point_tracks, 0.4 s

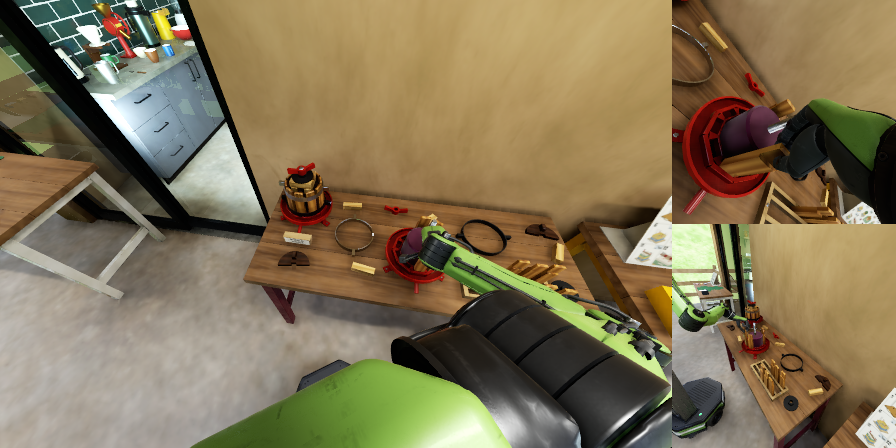R 307 84 723, 37 54 75, 14 -84 53, 6, tips 15 35 124, 24 56 125, 7 55 126, -10 42 56. Base. Head -23 53. Camera 844, 0 -61 -80
0: (427.7, 229.6, 0.633)
1: (430.3, 252.5, 0.716)
2: (429.6, 245.4, 0.730)
3: (0.015, 0.035, 0.124)
4: (0.024, 0.056, 0.125)
5: (0.007, 0.055, 0.126)
6: (-0.010, 0.042, 0.056)
base: (0.000, 0.000, 0.000)
head: (-0.400, 0.919)

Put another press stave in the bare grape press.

0: (426.7, 228.9, 0.639)
1: (429.6, 250.8, 0.724)
2: (429.0, 245.3, 0.735)
3: (0.016, 0.046, 0.121)
4: (0.023, 0.051, 0.123)
5: (0.006, 0.049, 0.123)
head: (-0.399, 0.920)
